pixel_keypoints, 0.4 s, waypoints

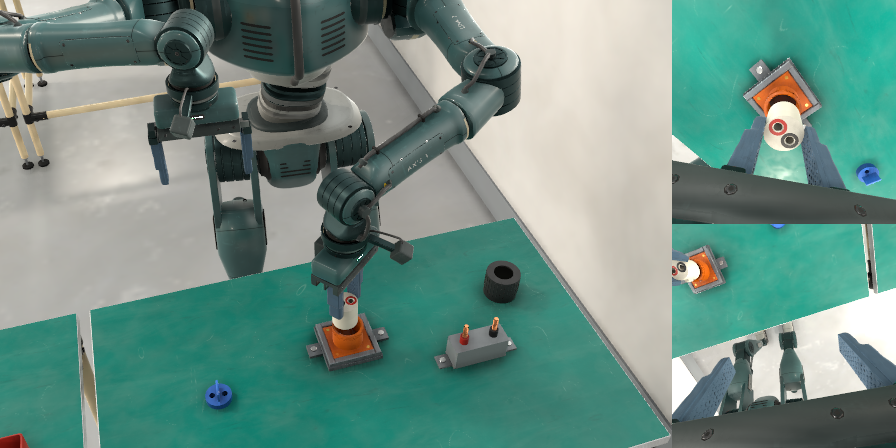R -189 -80 1081, 1 74 67, -98 14 -14, 110. L 14 117 1135, 0 74 68, -55 57 -61, 39. Base. Camera 958, -1 -74 -67

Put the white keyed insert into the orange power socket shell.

R359313500 L512531503502630505519600500
